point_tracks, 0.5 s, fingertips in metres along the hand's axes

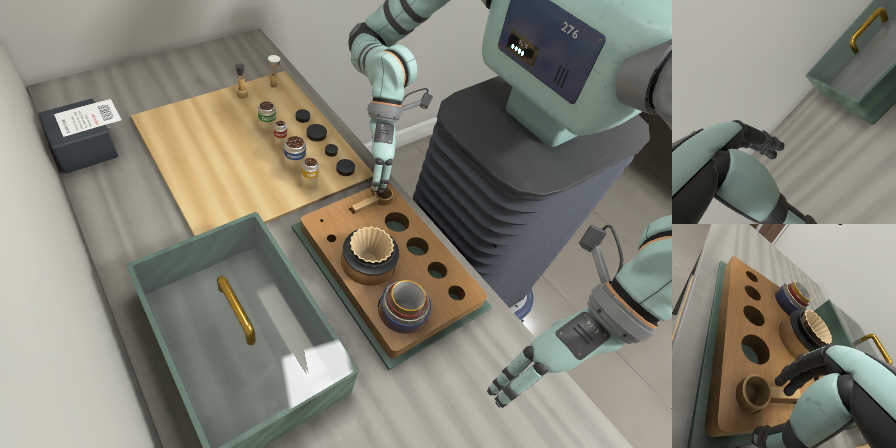R 85 -94 952, -10 62 78, -13 77 -63, 43, tips 13 13 104, 20 68 106, 5 68 105. L 224 171 560, -8 61 79, 85 -38 37, 81, tips 13 10 103, 18 -89 104, 3 -89 105. Base. Camera 1529, 8 -61 -79
0: (389.2, 128.6, 0.859)
1: (379.2, 164.7, 0.972)
2: (377.0, 187.1, 0.932)
3 thumb: (0.013, 0.013, 0.104)
4 index: (0.020, 0.068, 0.106)
5 middle: (0.005, 0.068, 0.105)
10: (576.3, 324.7, 0.465)
11: (556.7, 349.4, 0.579)
12: (496.3, 392.1, 0.542)
13 thumb: (0.013, 0.010, 0.103)
14 index: (0.018, -0.089, 0.104)
15 middle: (0.003, -0.089, 0.105)
base: (0.000, 0.000, 0.000)

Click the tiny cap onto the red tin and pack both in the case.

0: (361.2, 105.2, 0.900)
1: (360.1, 143.3, 1.012)
2: (347.1, 161.0, 0.976)
3 thumb: (0.013, 0.012, 0.104)
4 index: (0.020, 0.067, 0.106)
5 middle: (0.005, 0.066, 0.105)
10: (576.4, 324.1, 0.466)
11: (556.8, 349.1, 0.579)
12: (496.4, 391.7, 0.542)
